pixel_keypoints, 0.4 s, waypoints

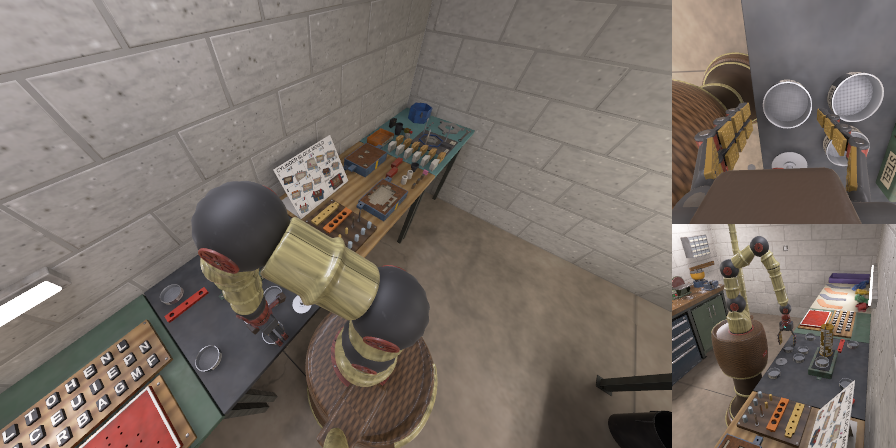R -233 389 826, 0 62 79, -77 -50 40, 96. Base. Camera 961, 0 -62 -78

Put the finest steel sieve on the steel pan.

R427644523446674521425642520 B500500500
